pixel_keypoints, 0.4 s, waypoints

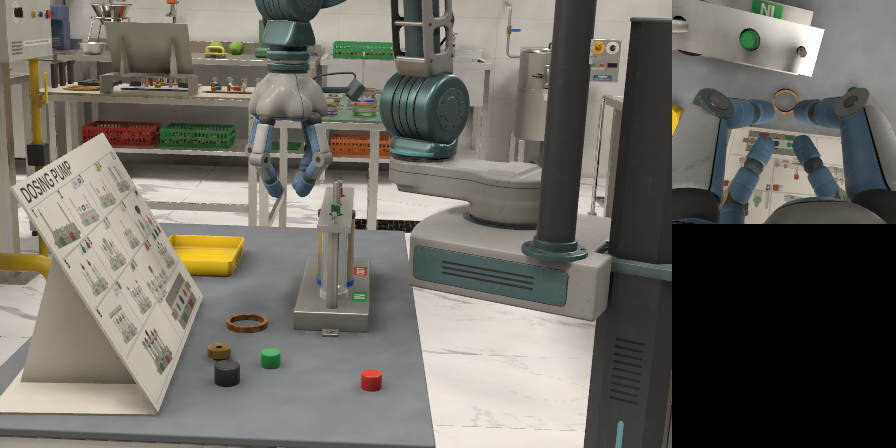R -69 -58 1284, -2 97 23, -58 18 -79, 32, tips 0 -26 156, 26 0 156, 0 25 156, -27 0 156. Base. Camera 463, 3 -97 -24

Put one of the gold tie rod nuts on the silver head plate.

R397442431409564438386581426t500496502i503500502m500504502r497500502 B500500500
